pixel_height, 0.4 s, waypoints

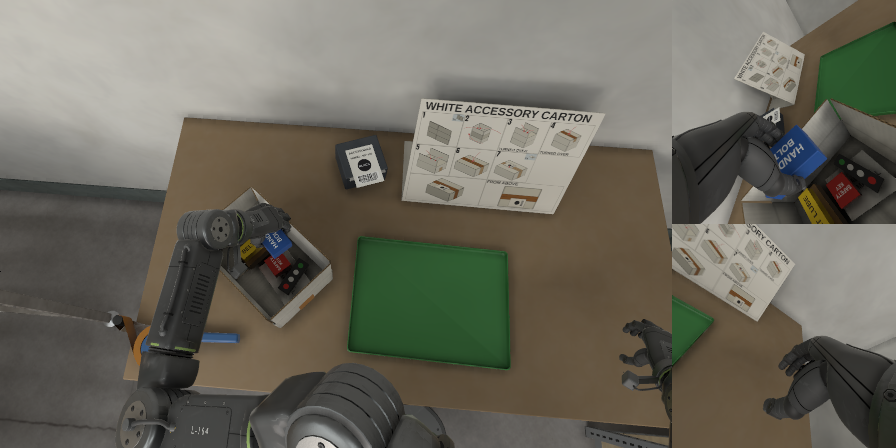R 572 837 35, 2 100 3, 39 -4 92, 41, tips 13 12 105, 18 67 105, 3 66 105, -10 66 103, -23 68 92. L -136 823 253, -2 100 -1, -82 -2 -57, 42, tips 13 -11 105, 17 -65 105, 3 -65 106, -10 -64 102, -23 -67 92. Base. Camera 1066, 0 95 32, 100 0 0

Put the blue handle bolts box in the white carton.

R627343229500500500501t500500500i500500500m500500499r500500500l500500500 L264239245499498501485t501469492i499516496m501510497r500504499l501500500 B500500500
